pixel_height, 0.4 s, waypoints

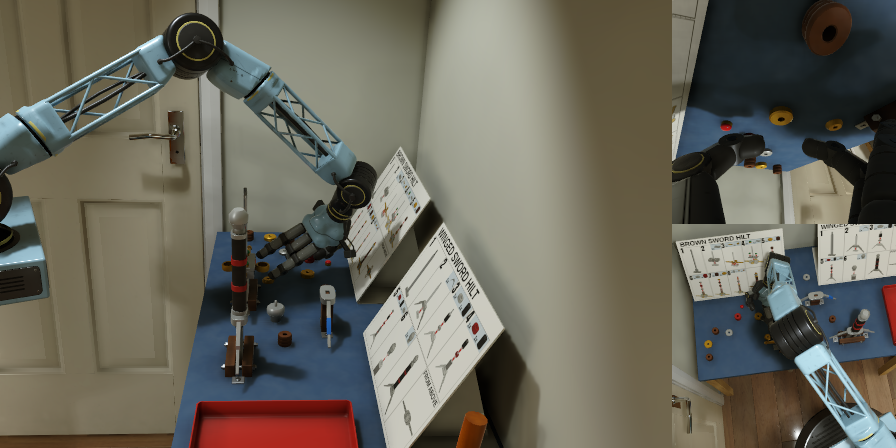R -42 745 1601, -40 84 35, -76 -9 -64, 44, tips 0 -35 158, 30 122 160, 0 32 160, -30 125 157. Camera 791, 2 37 93, 100 -4 0

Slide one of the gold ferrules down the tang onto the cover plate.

R305273006500500500500t500502500i500504496m500499500r500500500
